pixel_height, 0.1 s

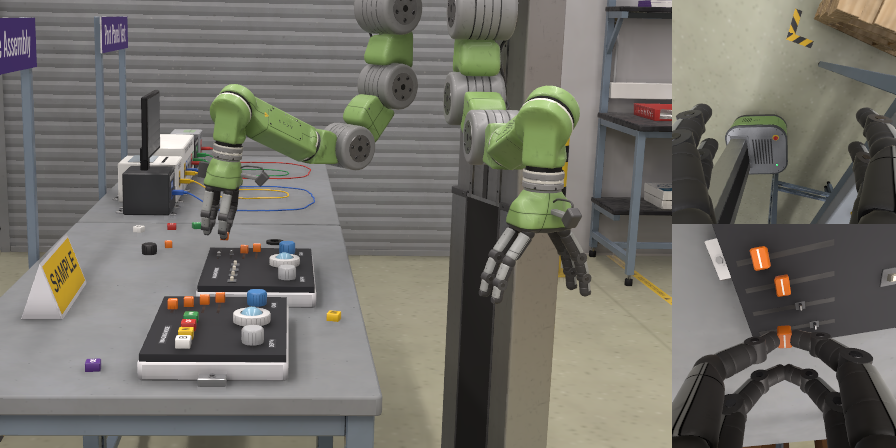R -234 433 1995, -14 99 2, -12 0 -99, 5, tips 18 -10 145, 18 12 145, -18 4 145, -18 -4 145. L 305 391 1442, 0 100 0, -94 0 -34, 126, tips 18 74 147, 18 -74 147, -18 -74 147, -18 74 147. Base. Camera 518, 0 20 98, 100 -2 0

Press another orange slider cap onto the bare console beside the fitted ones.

R221232082500485500495t501539469i500447450m500451447r500549448 L535287127 B500500500
